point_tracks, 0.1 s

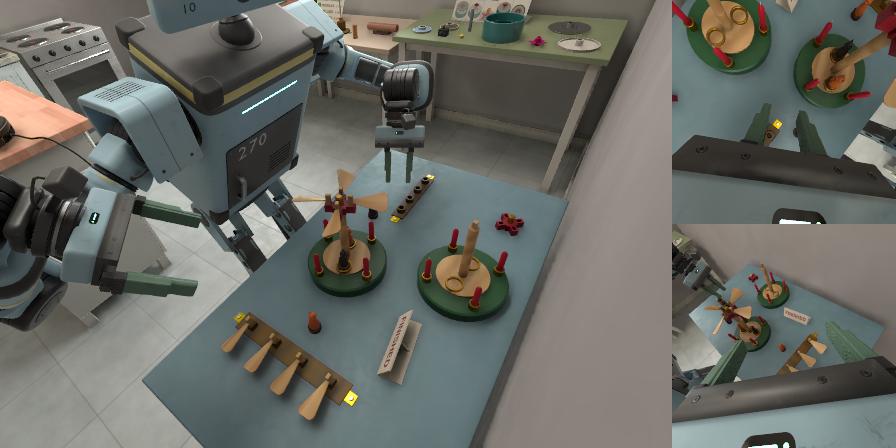R -192 34 452, 84 22 50, 24 67 -70, 110. L 151 -113 843, 2 95 31, -98 -4 19, 36. Base. Camera 700, -10 -71 -70
0: (76.3, 229.6, 0.392)
1: (190.4, 216.5, 0.498)
2: (184.0, 289.7, 0.406)
10: (398.9, 125.2, 0.805)
11: (385.4, 176.2, 0.848)
12: (408.9, 176.6, 0.837)
base: (0.000, 0.000, 0.000)

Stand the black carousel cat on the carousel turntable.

0: (76.3, 229.6, 0.392)
1: (190.4, 216.6, 0.498)
2: (184.0, 289.7, 0.406)
10: (393.8, 128.3, 0.839)
11: (377.7, 175.8, 0.888)
12: (399.6, 178.5, 0.871)
